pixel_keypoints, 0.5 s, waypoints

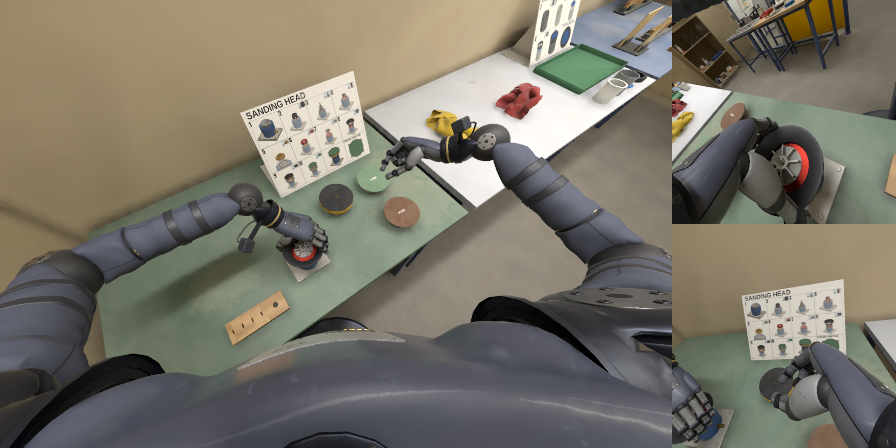R 135 -140 589, -67 58 45, -39 -80 45, 5, tips 16 33 125, 16 62 125, 7 44 75, -10 40 66, -21 39 60. L -93 72 639, 0 57 82, -100 -2 2, 96, tips 16 17 120, 21 -112 120, 4 -104 125, -13 -103 121, -28 -102 104. Base. Camera 689, 0 -49 -87

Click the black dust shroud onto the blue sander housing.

R589368501553425498547412504t500500500i500500501m500500500r500501499l500500500 L461501503447535502487537503t499510494i500489492m501483490r501483491l500485488 B500500500
